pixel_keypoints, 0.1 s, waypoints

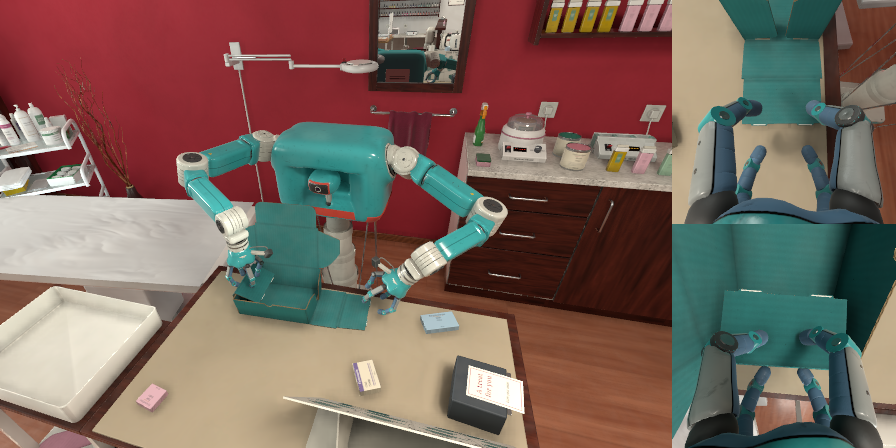R -275 168 1071, 5 82 57, -80 37 -47, 50, tips 0 -32 123, 31 0 123, 0 32 123, -31 0 123. L 113 215 1005, -58 59 57, -40 -81 43, 66, tips 0 40 123, 40 0 123, 0 -39 123, -39 0 124. Base. Camera 817, -4 -83 -56

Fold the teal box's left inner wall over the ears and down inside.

R403534500420573498401586502t500501500i500500499m500498500r500500501 L562578502529591507545633500t500500500i500500500m500500501r501500500 B499500500
